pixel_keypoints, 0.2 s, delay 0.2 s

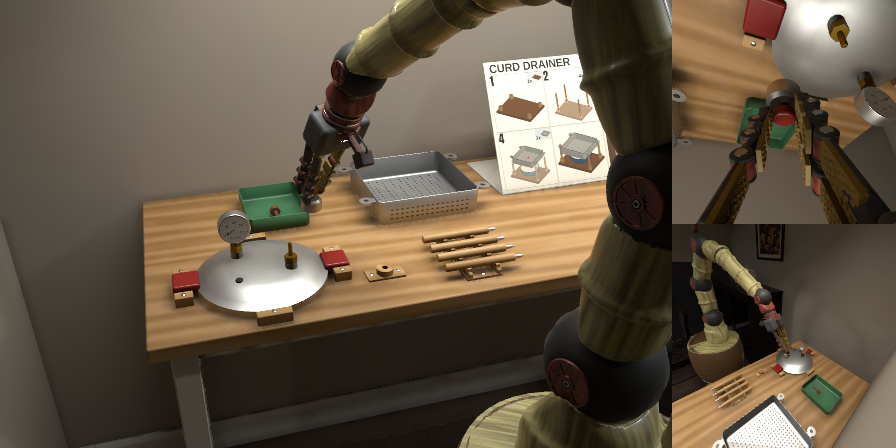R -41 -67 1172, -28 57 78, -81 29 -50, 22. Base. Camera 664, -2 -88 -48

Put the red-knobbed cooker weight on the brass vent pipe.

R475402455463468455446477454 B500500500
